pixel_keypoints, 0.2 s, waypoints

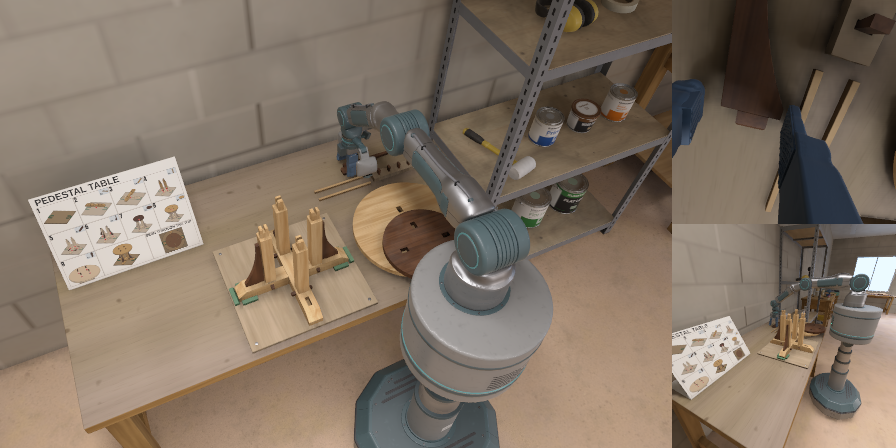R 52 -185 2025, 1 66 75, 41 68 -61, 70. Base. Camera 2247, 2 -62 -79

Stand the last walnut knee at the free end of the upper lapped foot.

R513387506508413505518436506
